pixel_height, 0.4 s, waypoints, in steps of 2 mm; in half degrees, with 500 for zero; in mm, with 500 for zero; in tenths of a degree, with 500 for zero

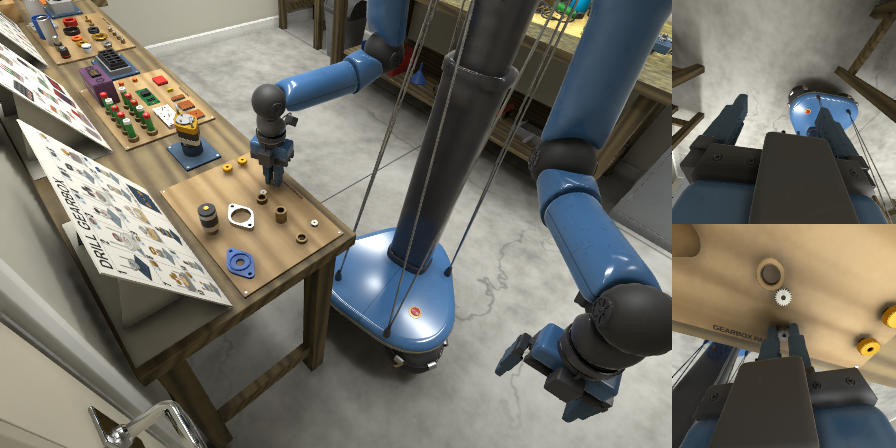R -114 662 727, 0 100 0, -95 0 30, 16. L 346 560 183, 0 100 0, -79 0 61, 94. Base. Camera 1484, 6 75 66, 100 -7 0

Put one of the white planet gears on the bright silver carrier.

R272176414500500500490 B500500500
